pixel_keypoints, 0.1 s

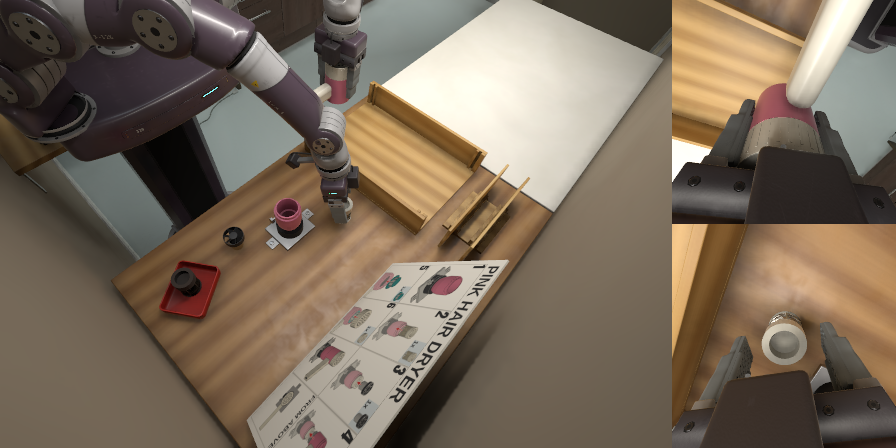R 15 -47 769, 14 51 85, -11 86 -50, 72. L 4 -312 751, -5 49 87, -85 -48 22, 58. Base. Camera 1551, 5 -49 -87

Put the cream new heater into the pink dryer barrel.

R498418500506453488504484512 L504213500488283498514301501 B500500500
